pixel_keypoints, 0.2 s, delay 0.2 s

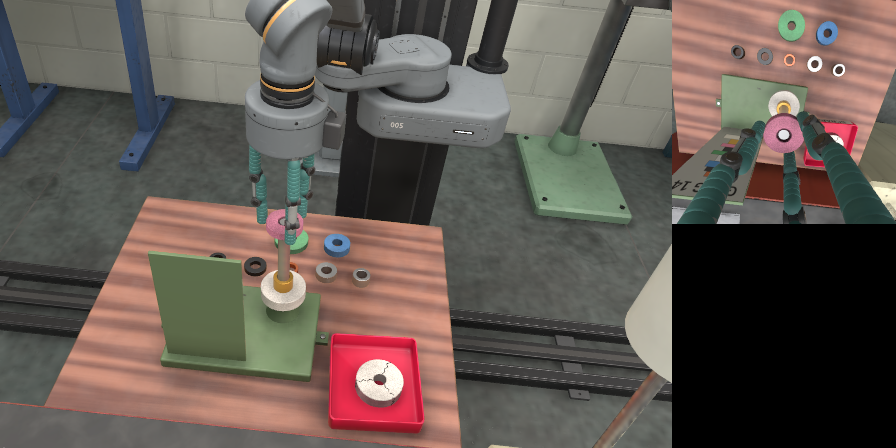R -72 -7 823, -7 74 67, 68 -45 57, 50. Base. Camera 1499, 8 -74 -67

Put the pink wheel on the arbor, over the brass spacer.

R450416528432530528464500523
